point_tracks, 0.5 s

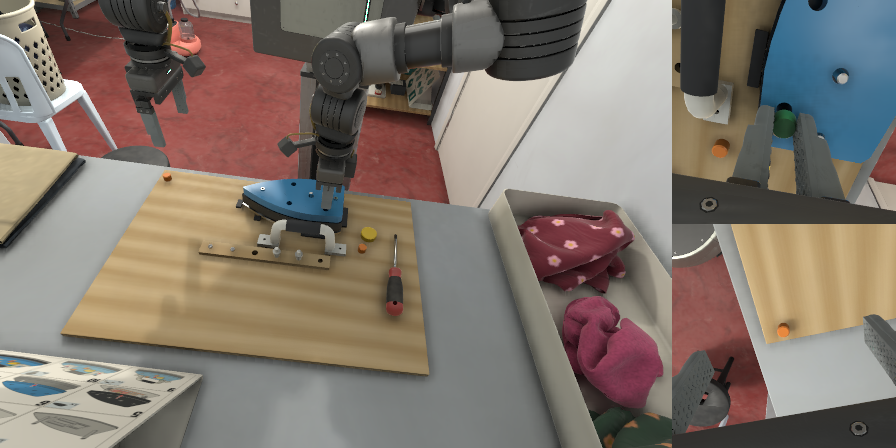R -331 -202 662, -11 65 75, -6 75 -66, 110. L -18 -52 688, -11 65 75, 7 -75 66, 16. Camera 1367, 11 -65 -75
0: (151.6, 60.9, 0.572)
1: (182.0, 105.2, 0.705)
2: (156.4, 141.0, 0.619)
10: (332.3, 151.0, 0.598)
11: (327.0, 192.0, 0.700)
12: (325.4, 204.1, 0.676)

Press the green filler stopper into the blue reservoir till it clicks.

0: (151.7, 60.9, 0.572)
1: (182.1, 105.2, 0.705)
2: (156.5, 141.0, 0.619)
10: (331.3, 154.1, 0.603)
11: (325.9, 195.7, 0.703)
12: (324.6, 205.0, 0.684)
